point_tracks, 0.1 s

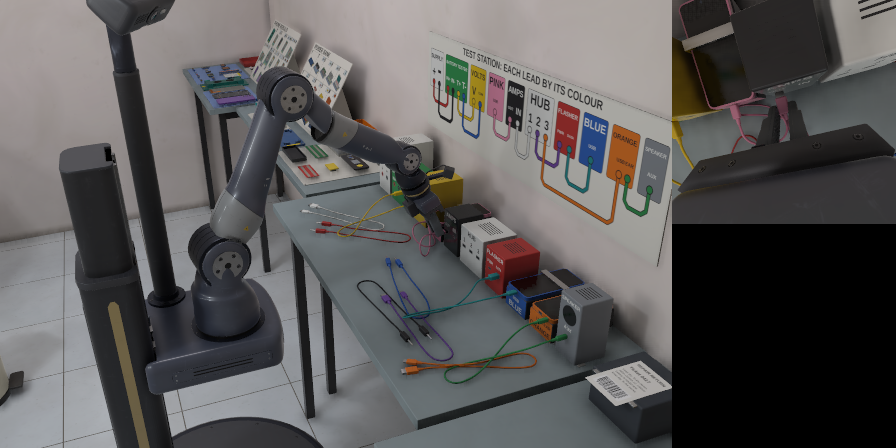R 248 13 1694, 43 74 52, 34 40 -85, 15. Base. Camera 1638, -4 -89 -45
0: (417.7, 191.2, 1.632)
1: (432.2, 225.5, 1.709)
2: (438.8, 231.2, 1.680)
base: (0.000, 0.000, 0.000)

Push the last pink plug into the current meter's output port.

0: (420.6, 191.6, 1.634)
1: (437.8, 226.0, 1.706)
2: (441.6, 229.2, 1.689)
